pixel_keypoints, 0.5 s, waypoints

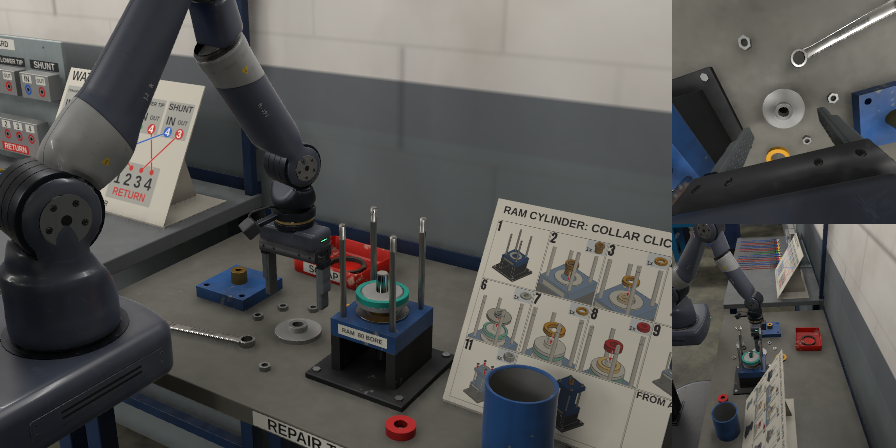R -65 114 1340, 1 93 36, -83 -20 53, 94. Base. Camera 665, -2 -93 -36

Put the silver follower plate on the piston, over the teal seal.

R458525508488638508434613508 B500500500
